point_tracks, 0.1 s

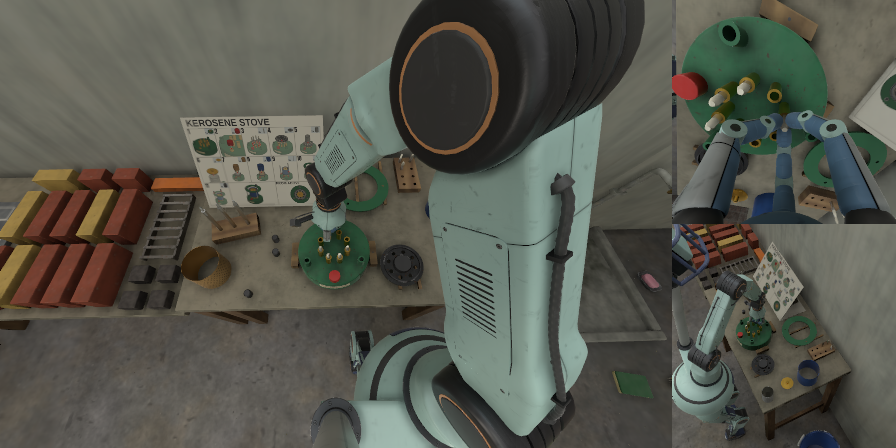R -21 18 706, -3 46 89, 9 -88 46, 5, tips 0 -10 146, 10 5 146, -9 5 146. Base. Head 0 62. Camera 747, 0 -46 -89
0: (327.8, 208.1, 0.599)
1: (327.2, 233.0, 0.700)
2: (328.1, 225.4, 0.711)
3: (0.000, -0.010, 0.146)
4: (0.010, 0.005, 0.146)
5: (-0.009, 0.005, 0.146)
base: (0.000, 0.000, 0.000)
head: (0.001, 1.088)

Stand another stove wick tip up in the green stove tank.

0: (327.8, 208.3, 0.600)
1: (327.2, 233.5, 0.701)
2: (328.1, 225.2, 0.713)
3: (0.000, -0.012, 0.146)
4: (0.012, 0.007, 0.146)
5: (-0.011, 0.007, 0.146)
head: (-0.001, 1.085)
